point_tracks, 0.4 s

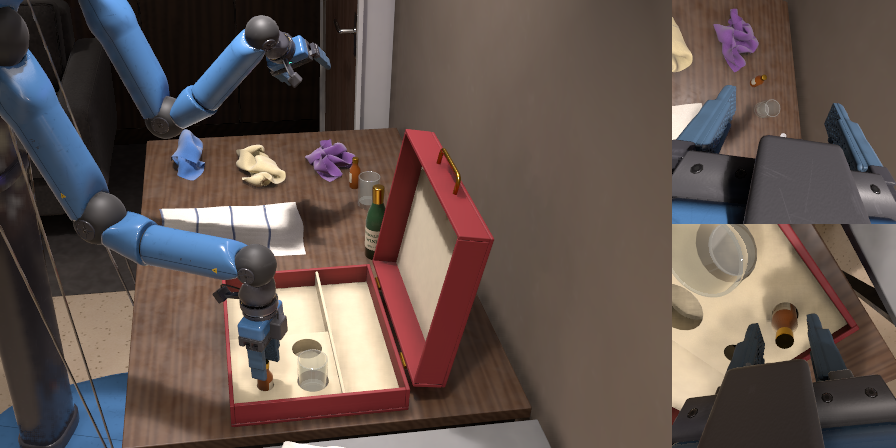R -133 264 1604, 4 86 51, -36 49 -79, 46. L -70 -369 2045, 41 20 89, 89 -30 -34, 94. Base. Camera 1172, 1 -85 -53
0: (259.2, 311.7, 1.542)
1: (271.9, 352.0, 1.630)
2: (257.0, 373.9, 1.577)
10: (283.0, 50.5, 1.938)
11: (327.0, 60.8, 2.026)
12: (285.3, 78.2, 2.065)
base: (0.000, 0.000, 0.000)

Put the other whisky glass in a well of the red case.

0: (248.3, 289.3, 1.500)
1: (266.3, 332.8, 1.586)
2: (248.4, 355.4, 1.531)
10: (291.4, 53.9, 1.963)
11: (336.7, 72.8, 2.037)
12: (297.6, 80.6, 2.088)
